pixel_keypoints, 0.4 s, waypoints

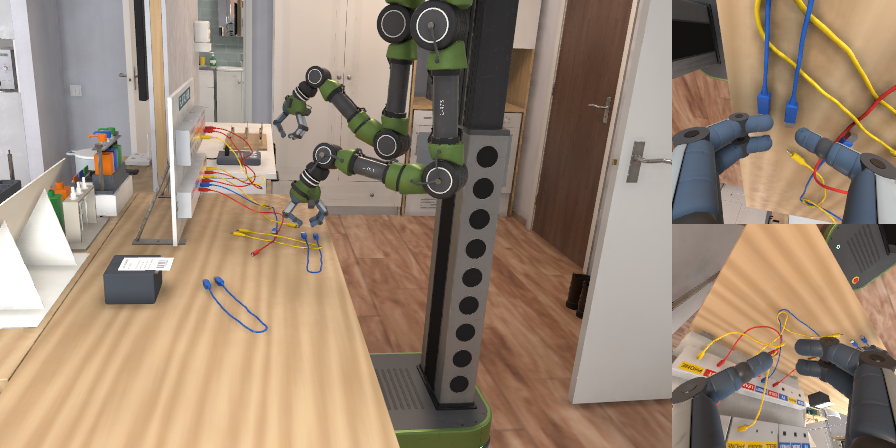R -170 -299 2137, -23 97 2, 84 21 -51, 21, tips 0 -20 129, 12 19 130, -12 18 130. L -90 3 1851, 0 85 53, -98 10 -16, 21, tips 0 19 130, 12 -19 131, -12 -19 131. Base. Camera 1429, 5 -95 -31

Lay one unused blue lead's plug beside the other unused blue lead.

R458321500447370499454372501t500500500i500500500m500500500 L465457515463514503473513502t500499500i500501500m500501500 B500500500
